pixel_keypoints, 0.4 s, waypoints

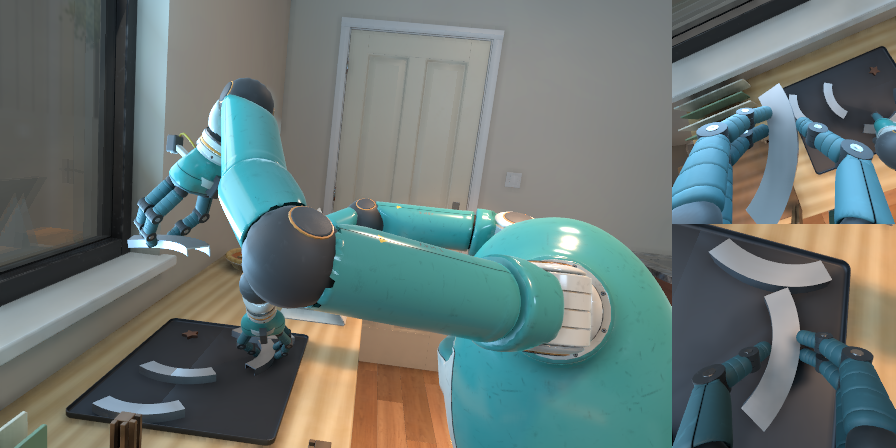R -156 284 1051, -4 72 69, 99 -7 13, 28, tips 0 -23 144, 12 21 146, -12 24 146. L -261 14 708, -59 76 27, 46 4 89, 27, tips 0 22 145, 12 -21 146, -12 -24 146. Base. Camera 496, 10 -98 -17

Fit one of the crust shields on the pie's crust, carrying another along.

R427628496423676497438674496t500505500i500496499m500494499 L368419500335513491319512510t500496498i500501500m500508498 B500500500
